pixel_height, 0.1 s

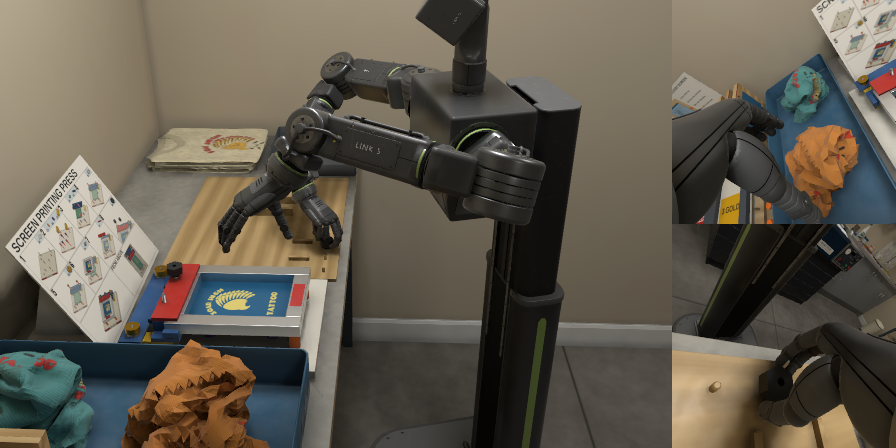R -41 931 1605, 0 100 0, 77 0 -63, 38, tips 13 14 105, 20 66 106, 5 62 105, -8 33 56, -18 33 50. L -138 601 1049, 0 100 0, 98 0 19, 81, tips 13 10 103, 18 -89 104, 3 -90 105, -11 -90 102, -24 -88 86. Base. Camera 962, -1 48 88, 100 2 0

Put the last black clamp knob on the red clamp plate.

R325239031500500500492t500504500i500494500m500495500r500500500l500500499 L256237360 B500500500
